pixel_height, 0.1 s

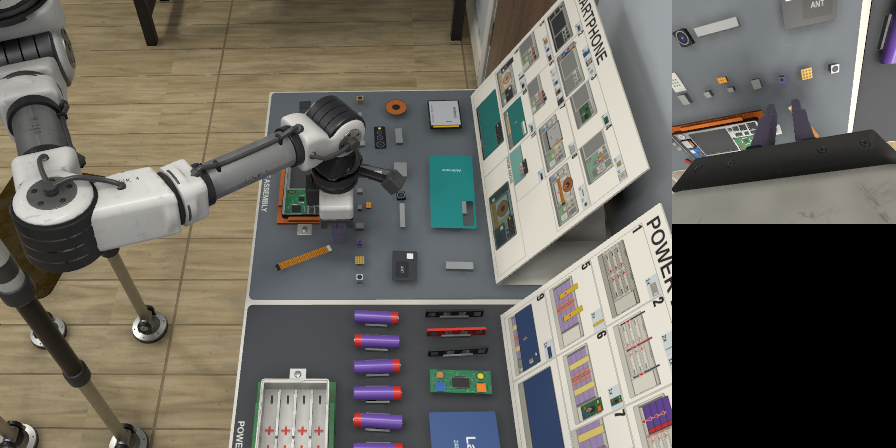R -31 896 686, -1 100 0, 0 0 -100, 22. Base. Camera 936, -3 79 61, 100 4 0

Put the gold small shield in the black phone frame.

R353244038499499499500 B500500500
